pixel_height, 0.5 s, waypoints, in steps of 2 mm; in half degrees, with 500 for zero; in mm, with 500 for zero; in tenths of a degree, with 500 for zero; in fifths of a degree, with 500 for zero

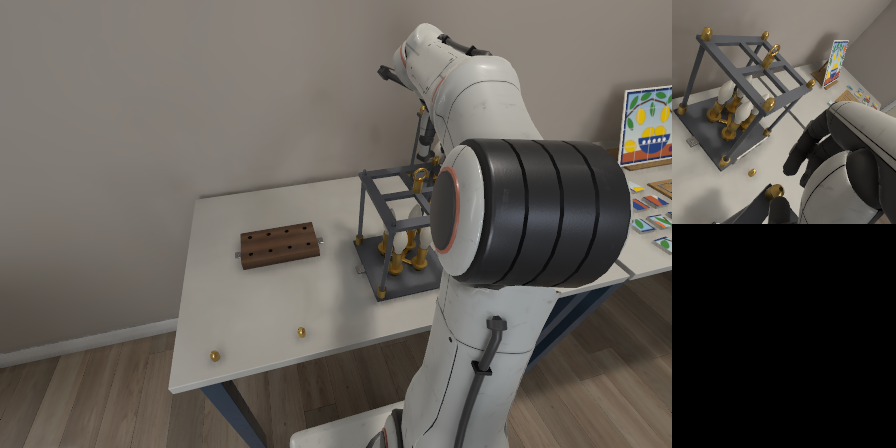R 257 399 677, 3 100 3, 83 -4 56, 15, tips 24 41 154, 25 93 157, 9 62 105, -14 56 93, -30 54 83. Base. Head -14 43. Camera 1497, 0 68 73, 100 0 0

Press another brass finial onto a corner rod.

R403164562500502500499t500500500i500501500m500500500r500500500l500500501 B500500500
